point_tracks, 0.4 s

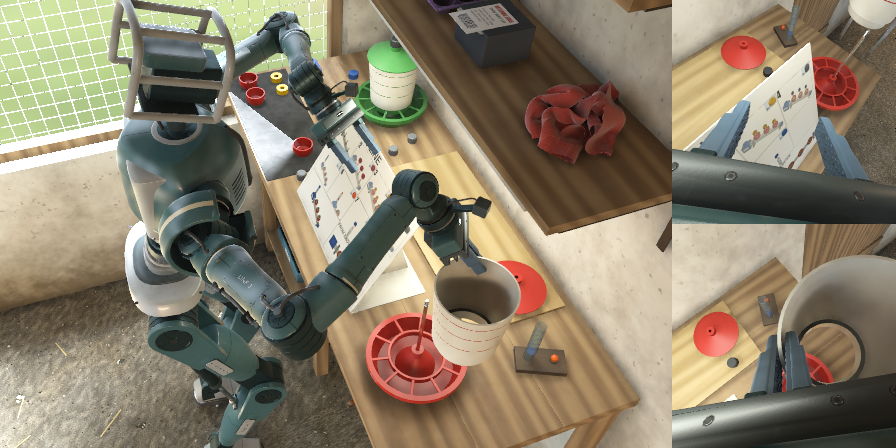R 257 73 1248, 60 63 49, -13 68 -72, 6. L 60 -144 1505, 60 79 13, -64 57 -52, 68. Base. Camera 1346, 2 -67 -75
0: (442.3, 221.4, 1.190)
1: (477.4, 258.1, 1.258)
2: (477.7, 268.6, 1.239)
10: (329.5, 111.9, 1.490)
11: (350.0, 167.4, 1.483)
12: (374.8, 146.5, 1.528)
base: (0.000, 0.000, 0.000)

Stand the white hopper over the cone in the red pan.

0: (415.5, 179.8, 1.186)
1: (451.6, 219.8, 1.253)
2: (451.8, 227.4, 1.239)
10: (329.4, 111.9, 1.490)
11: (349.8, 167.4, 1.483)
12: (374.6, 146.5, 1.529)
